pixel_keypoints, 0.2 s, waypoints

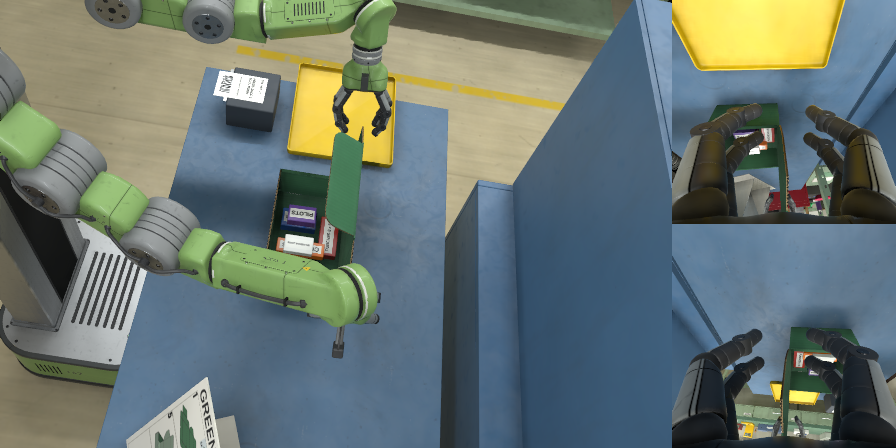R 14 149 1185, 0 19 98, -99 -10 2, 48, tips 19 -32 147, 18 33 147, -18 33 147, -18 -33 147. L 52 -214 1406, -6 77 63, 100 9 -1, 48, tips 18 31 147, 18 -32 147, -18 -32 147, -18 33 147. Base. Camera 2064, 13 -50 -85

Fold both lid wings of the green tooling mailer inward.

R508593519521604517495599517t500512500i500488500m500488500r500512500 L526292493532370493511368492t500488500i500512500m500513500r500487500 B500500500
